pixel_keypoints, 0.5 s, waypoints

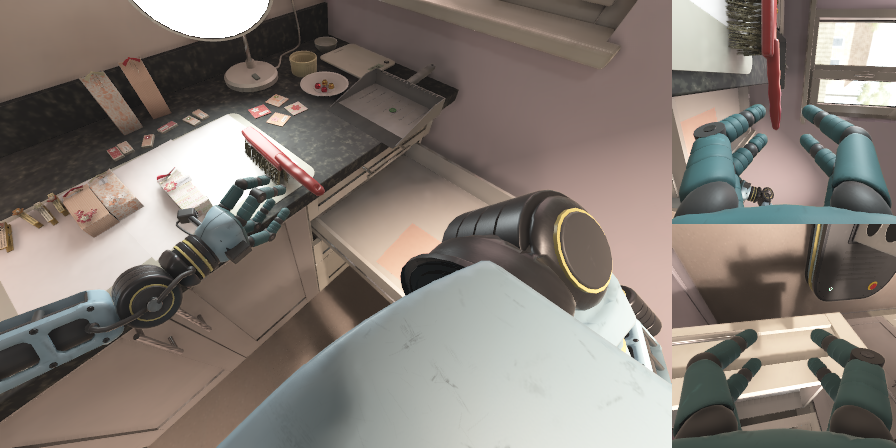R 387 225 617, -40 35 85, -70 48 -53, 55, tips 19 -35 131, 19 36 131, -19 36 131, -19 -35 131. L -108 -44 445, 60 -61 52, 4 -63 -77, 37, tips 19 27 131, 19 -27 131, -19 -27 131, -19 27 131. Camera 1340, 0 -57 -82

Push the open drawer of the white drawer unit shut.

R713637507664626502652655509t500500500i500500500m500500499r500499500 L378528500434440496439478505t500500500i500500500m500500500r500500500
